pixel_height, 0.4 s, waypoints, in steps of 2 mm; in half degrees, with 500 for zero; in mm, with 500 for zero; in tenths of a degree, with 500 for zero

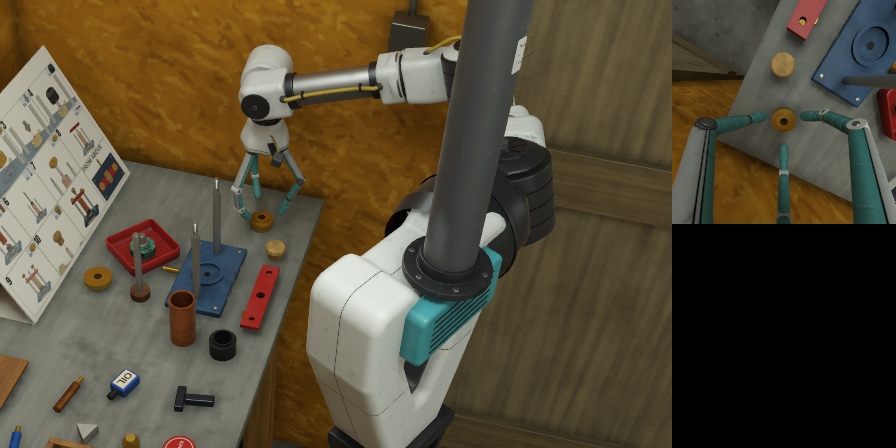R -46 1210 1417, 0 100 0, -98 0 21, 58, tips 0 -35 199, 30 18 199, -31 17 199. Base. Camera 2078, 5 66 75, 100 -8 0

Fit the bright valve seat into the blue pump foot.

R261217419500500500501t500500500i500500500m500500500 B500500500
